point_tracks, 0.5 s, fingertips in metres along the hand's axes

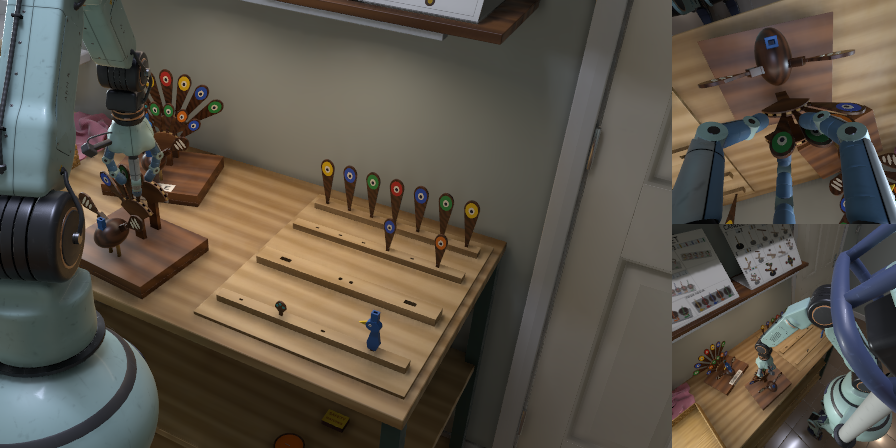R -403 -86 1443, -9 76 65, -27 -64 71, 42, tips 0 -28 146, 25 14 146, -25 15 147. Base. Camera 919, 3 -83 -56
0: (129.2, 130.1, 1.365)
1: (136.0, 189.5, 1.421)
2: (133.7, 171.1, 1.465)
3 thumb: (0.000, -0.028, 0.146)
4 index: (0.025, 0.014, 0.146)
5 middle: (-0.025, 0.015, 0.147)
base: (0.000, 0.000, 0.000)

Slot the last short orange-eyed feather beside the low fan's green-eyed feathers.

0: (136.2, 120.4, 1.339)
1: (142.8, 181.2, 1.395)
2: (140.3, 162.7, 1.439)
5 middle: (-0.025, 0.015, 0.146)
